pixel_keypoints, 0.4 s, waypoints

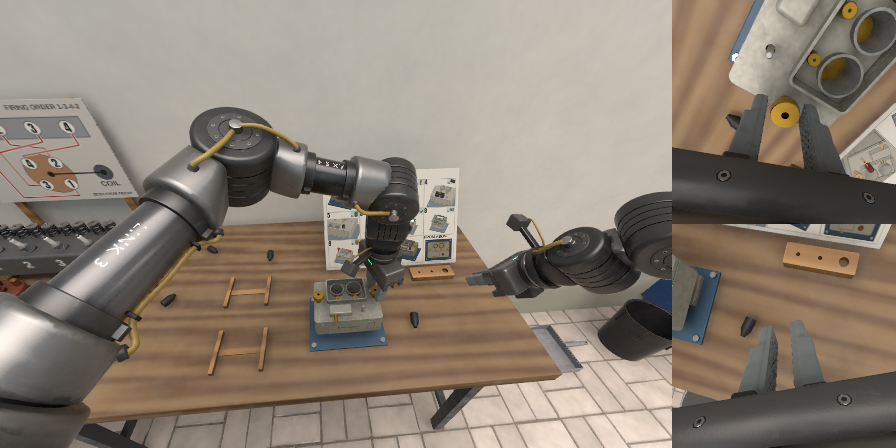R 304 117 550, -28 32 91, 87 -31 38, 14. L 92 154 596, 0 77 63, -40 -58 71, 30. Base. Camera 1475, 0 -77 -63

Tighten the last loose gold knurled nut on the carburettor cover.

R692566500 L544543501536591483540601519 B500500500
